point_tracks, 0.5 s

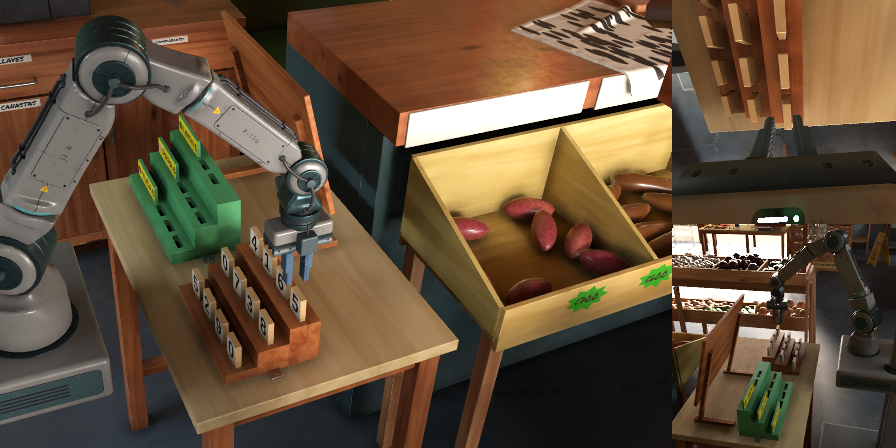R -72 90 1446, -7 81 58, 89 -21 41, 22. Base. Camera 1103, 7 -81 -58
0: (298.1, 219.1, 1.376)
1: (284.1, 276.4, 1.437)
2: (305.5, 270.8, 1.455)
base: (0.000, 0.000, 0.000)

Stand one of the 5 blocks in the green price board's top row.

0: (297.0, 219.4, 1.376)
1: (283.1, 277.0, 1.436)
2: (304.6, 271.5, 1.454)
